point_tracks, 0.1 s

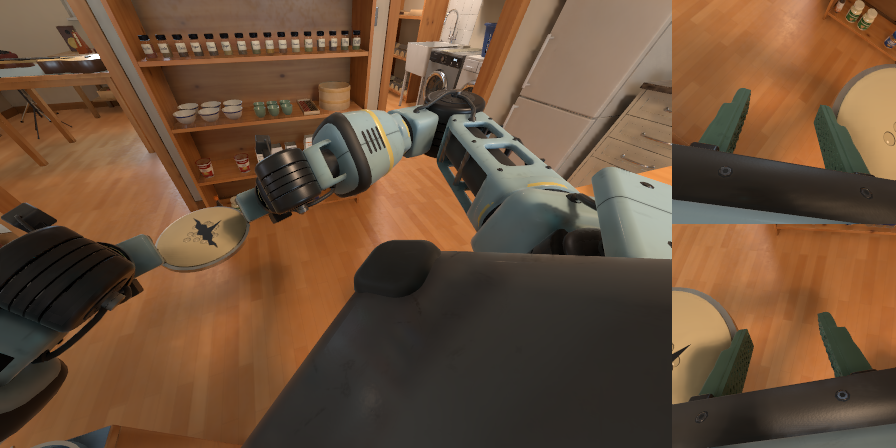R -161 -39 492, -47 9 88, 77 -45 45, 60. L -347 73 377, -51 12 85, 73 -46 51, 59. Base. Head -54 44. Camera 455, 0 -72 -69
0: (273.4, 193.8, 0.387)
1: (243.4, 212.8, 0.474)
2: (277.2, 197.7, 0.510)
10: (100.4, 270.9, 0.275)
11: (153.7, 254.1, 0.397)
12: (96.9, 280.7, 0.357)
base: (0.000, 0.000, 0.000)
head: (-0.950, 0.764)

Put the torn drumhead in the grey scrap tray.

0: (271.2, 194.7, 0.383)
1: (239.0, 214.6, 0.467)
2: (274.3, 198.8, 0.506)
10: (107.3, 268.5, 0.276)
11: (161.5, 250.9, 0.400)
12: (104.6, 277.6, 0.361)
base: (0.004, -0.007, -0.007)
